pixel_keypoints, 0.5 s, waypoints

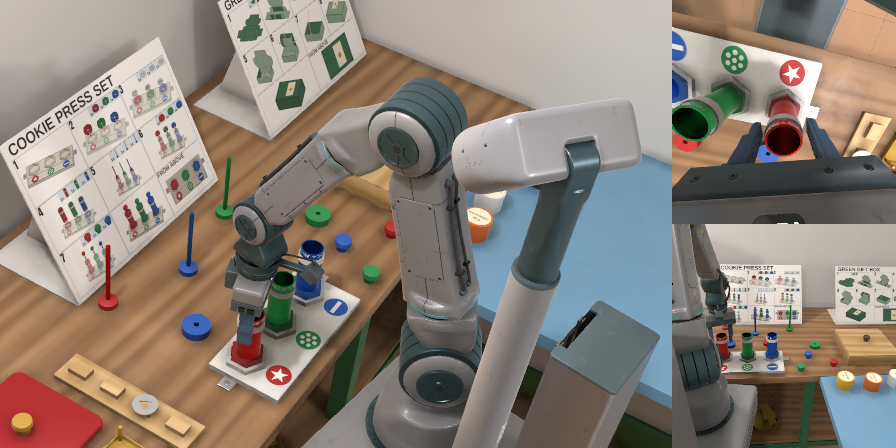R -135 155 1744, -13 75 65, -20 62 -75, 56. Base. Camera 1367, 13 -75 -65

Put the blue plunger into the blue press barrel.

R420509483418572482409616485 B500500500
